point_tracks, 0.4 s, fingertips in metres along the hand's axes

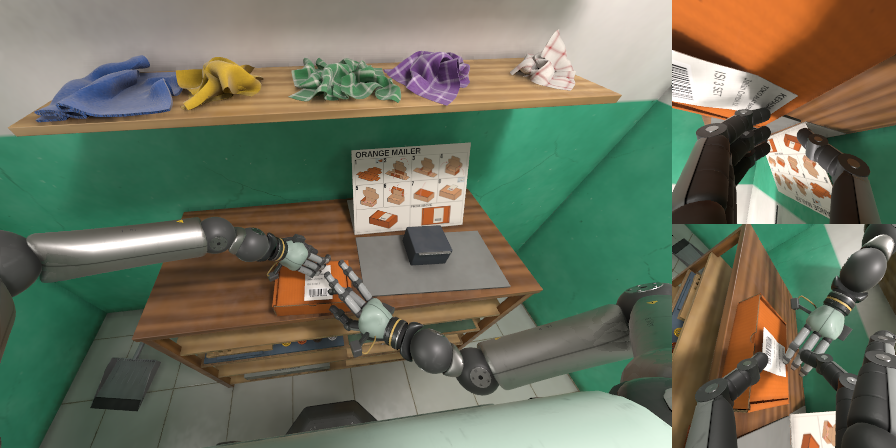R -3 191 603, -80 -22 56, -5 -90 -44, 36, tips 0 -28 145, 23 97 134, 0 26 147, -23 102 129. L -55 99 733, 58 22 78, -55 -60 58, 30, tips 0 24 145, 23 -24 146, 0 -23 146, -23 -23 146. Base. Head -7 48. Camera 1509, 0 -67 -74
0: (377.5, 322.8, 0.535)
1: (334.4, 309.3, 0.615)
2: (333.2, 291.8, 0.590)
3 thumb: (0.000, -0.028, 0.145)
4 index: (0.023, 0.097, 0.134)
5 middle: (0.000, 0.026, 0.147)
6 ring: (-0.023, 0.102, 0.129)
10: (286.9, 250.5, 0.640)
11: (312.4, 250.4, 0.748)
12: (320.8, 261.8, 0.719)
13 thumb: (0.000, 0.024, 0.145)
14 index: (0.023, -0.024, 0.146)
15 middle: (0.000, -0.023, 0.146)
16 ring: (-0.023, -0.023, 0.146)
base: (0.000, 0.000, 0.000)
head: (-0.118, 0.837)

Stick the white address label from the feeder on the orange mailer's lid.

0: (409.2, 307.1, 0.526)
1: (362.9, 303.9, 0.615)
2: (358.1, 276.6, 0.575)
3 thumb: (0.000, -0.045, 0.145)
4 index: (0.023, 0.101, 0.130)
5 middle: (0.000, 0.043, 0.147)
6 ring: (-0.023, 0.102, 0.130)
10: (286.4, 248.5, 0.632)
11: (311.7, 248.3, 0.741)
12: (320.3, 259.9, 0.713)
13 thumb: (0.000, 0.025, 0.144)
14 index: (0.023, -0.021, 0.147)
16 ring: (-0.023, -0.023, 0.147)
